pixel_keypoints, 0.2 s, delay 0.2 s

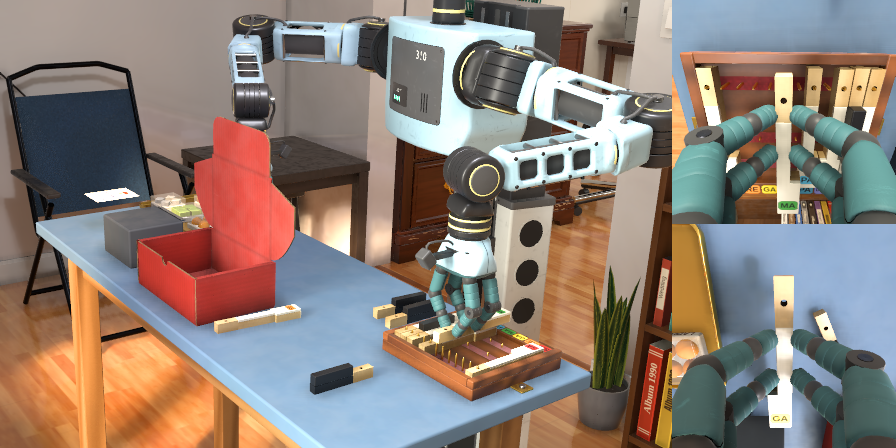R -168 -25 1776, -3 95 31, 61 26 -74, 8, tips 19 -11 131, 19 12 131, -19 12 131, -19 -11 131. L 181 142 1298, -4 95 30, -59 -27 76, 7, tips 19 11 131, 19 -12 131, -19 -12 130, -19 11 130. Base. Camera 595, 3 -95 -31

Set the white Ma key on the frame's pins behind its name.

R415391500412478498417481502t500511496i500482492m500482492r500517492 L626534499617646499627653503t500487494i500520490m500517492r500483492 B500500500
